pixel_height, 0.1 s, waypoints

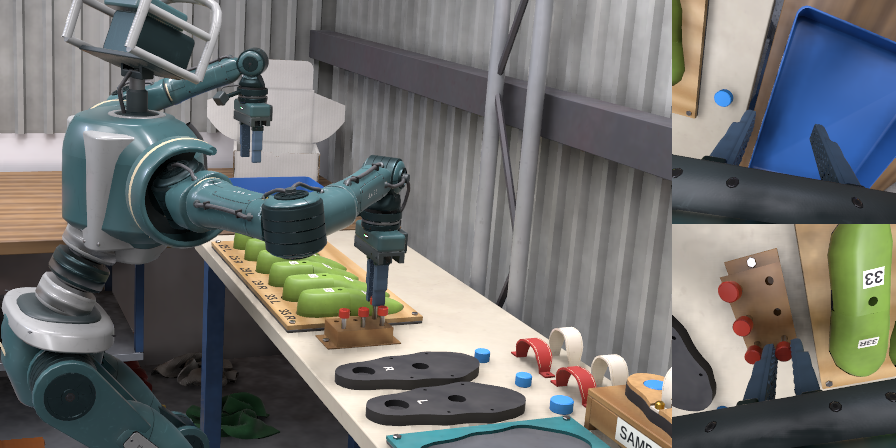R 97 563 1751, 0 100 0, -34 0 94, 17. L -169 463 2441, 1 100 0, -43 0 90, 60. Base. Camera 633, 1 24 97, 100 -5 0

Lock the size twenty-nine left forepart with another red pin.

R374264122500500501483 L250153170500500500500 B500500500
